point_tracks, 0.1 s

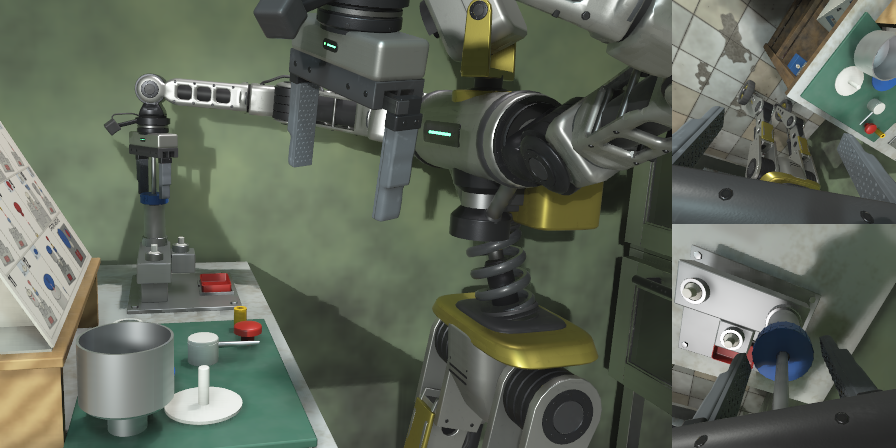R -382 -70 1391, -4 98 18, -74 -15 65, 68. L 4 -40 546, -11 90 42, -58 -40 71, 110. Base. Camera 416, 4 -98 -19
0: (152.0, 131.9, 1.369)
1: (164.8, 192.2, 1.362)
2: (141.3, 187.2, 1.420)
10: (357.6, 25.5, 0.496)
11: (297.2, 149.4, 0.592)
12: (390.4, 205.2, 0.500)
base: (0.000, 0.000, 0.000)

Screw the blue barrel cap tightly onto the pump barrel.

0: (151.7, 131.8, 1.368)
1: (171.3, 191.0, 1.379)
2: (134.3, 188.0, 1.403)
10: (357.6, 25.5, 0.496)
11: (297.3, 149.4, 0.593)
12: (390.5, 205.2, 0.501)
